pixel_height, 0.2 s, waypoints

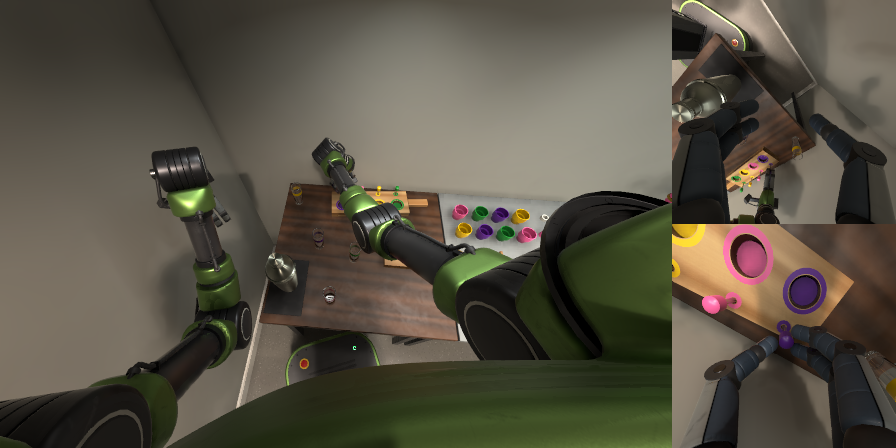R 29 804 638, 0 100 0, -82 0 -58, 14, tips 0 -15 146, 12 17 147, -12 14 147. L -326 563 363, 0 100 0, -66 0 75, 56, tips 0 37 146, 12 -35 146, -12 -35 146. Base. Head -15 60. Camera 884, 0 87 50, 100 0 0

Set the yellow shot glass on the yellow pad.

R342184093500500500502t500498500i500500500m500503500 L214210322500500500501t500501500i500498500m500498500 B500500500
